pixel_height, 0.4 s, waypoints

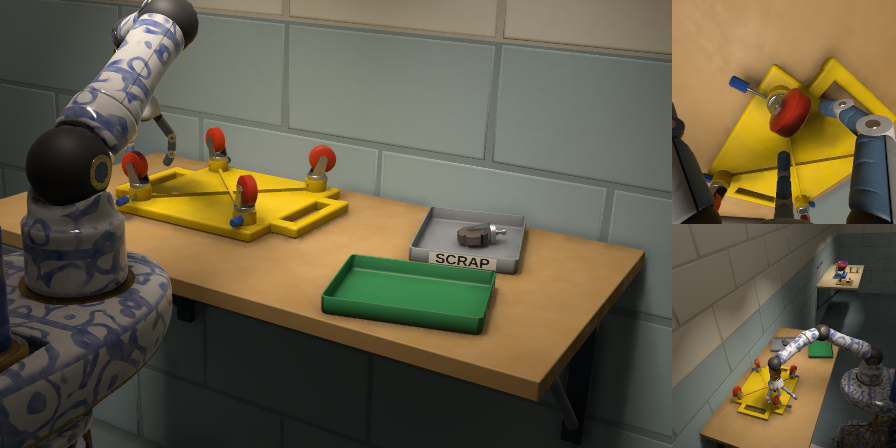R -381 489 1775, 2 100 6, 42 -6 90, 129, tips 0 -116 123, 45 26 146, -43 25 147. Base. Camera 595, 1 33 94, 100 -3 0

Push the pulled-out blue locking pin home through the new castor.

R140163098500500500498t500504503i500500500m500500500 B500500500
